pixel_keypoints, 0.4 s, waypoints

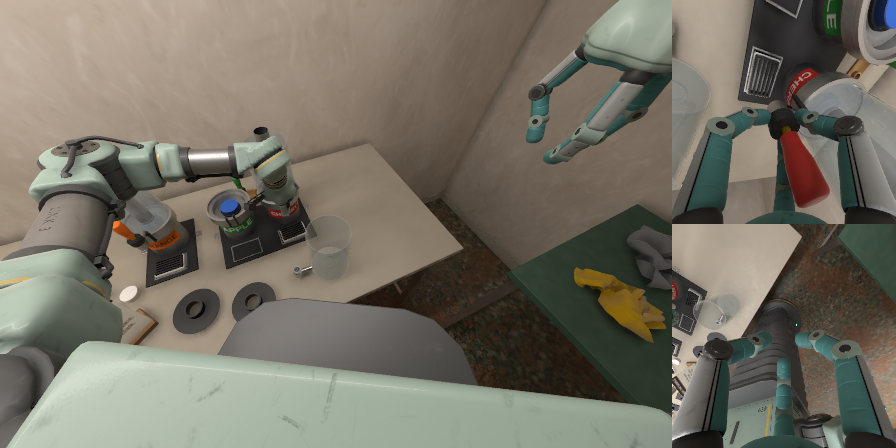R 286 -105 290, 0 59 81, 50 70 -51, 32, tips 0 -24 147, 21 12 146, -21 12 146. L -162 -66 695, -8 30 95, -96 -29 1, 29, tips 0 22 146, 20 -14 146, -19 -10 146. Base. Camera 1526, 0 -59 -81

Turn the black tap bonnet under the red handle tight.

R826196504700364499736392507i500500500m501501499 L433440500444461506451472494t500485494i481514490m518509490 B500500501
